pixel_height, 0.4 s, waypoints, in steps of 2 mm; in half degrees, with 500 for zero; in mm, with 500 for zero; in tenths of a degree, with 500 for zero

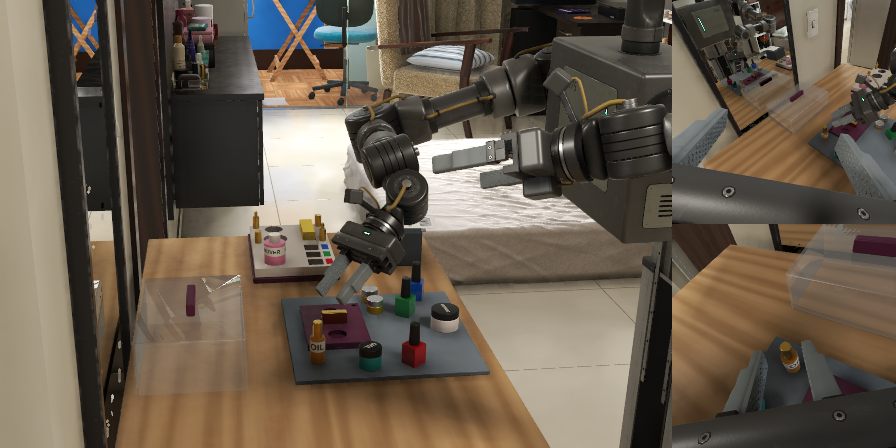R 2 617 1377, -58 58 -57, -70 0 71, 36. L 163 333 1102, -80 32 50, 59 38 71, 110. Base. Camera 1577, 0 34 94, 100 -1 0

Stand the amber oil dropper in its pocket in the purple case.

R316325456500500500500 L466171622 B500500500
